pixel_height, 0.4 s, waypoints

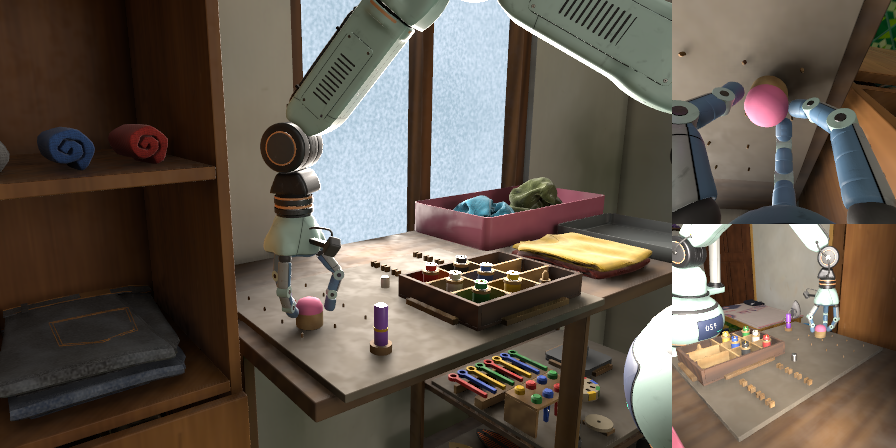R -68 318 805, -1 100 0, -98 -1 -19, 37, tips 0 -52 146, 12 7 146, -12 7 146. Base. Camera 366, 0 23 97, 100 2 0

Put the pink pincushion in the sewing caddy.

R296304048500500500494t500508502i499499500m499500500
